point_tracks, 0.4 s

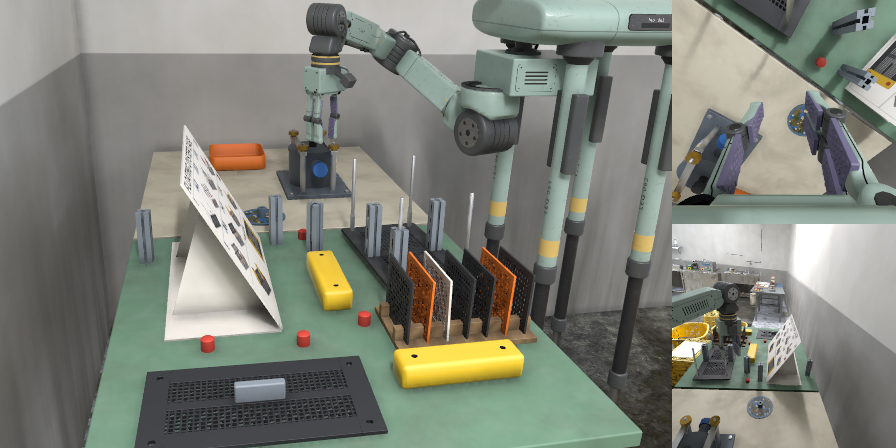R -28 -210 1457, -3 93 36, -70 24 -68, 45. Base. Camera 549, 2 -94 -35
0: (324.0, 78.1, 1.414)
1: (332.6, 129.3, 1.480)
2: (312.3, 133.3, 1.435)
base: (0.000, 0.000, 0.000)

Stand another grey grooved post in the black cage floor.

0: (323.2, 99.0, 1.429)
1: (331.9, 148.8, 1.494)
2: (311.7, 153.4, 1.450)
